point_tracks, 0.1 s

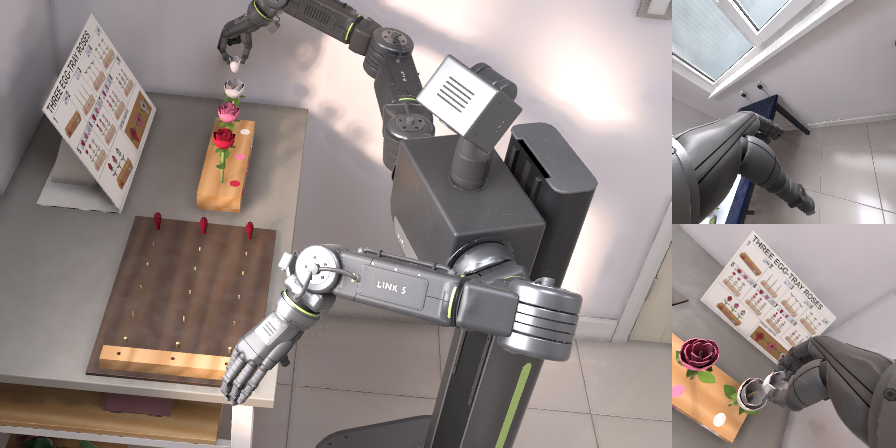R -237 -389 2192, -10 76 64, -99 -10 -3, 18, tips 13 23 105, 20 54 105, 5 53 105, -9 35 48, -18 35 44. L -115 218 1346, -10 75 65, 80 -33 50, 81, tips 13 10 103, 18 -89 104, 3 -90 105, -11 -90 102, -24 -88 86. Base. Camera 1402, 10 -75 -65
0: (235.7, 11.6, 2.115)
1: (242.2, 58.6, 2.192)
2: (226.2, 56.9, 2.191)
3: (0.013, 0.023, 0.105)
4: (0.020, 0.054, 0.105)
5: (0.005, 0.053, 0.105)
6: (-0.009, 0.035, 0.048)
7: (-0.018, 0.035, 0.044)
10: (258.9, 316.7, 1.268)
11: (284.1, 359.9, 1.371)
12: (225.4, 388.5, 1.321)
13: (0.013, 0.010, 0.103)
14: (0.018, -0.089, 0.104)
15: (0.003, -0.090, 0.105)
16: (-0.011, -0.090, 0.102)
17: (-0.024, -0.088, 0.086)
base: (0.000, 0.000, 0.000)

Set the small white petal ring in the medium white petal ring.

0: (235.7, 17.3, 2.124)
1: (238.9, 63.6, 2.202)
2: (229.3, 62.4, 2.202)
3: (0.014, 0.032, 0.103)
4: (0.019, 0.049, 0.104)
5: (0.005, 0.049, 0.104)
7: (-0.018, 0.035, 0.043)
10: (259.0, 316.9, 1.268)
11: (284.2, 360.0, 1.371)
12: (225.5, 388.7, 1.320)
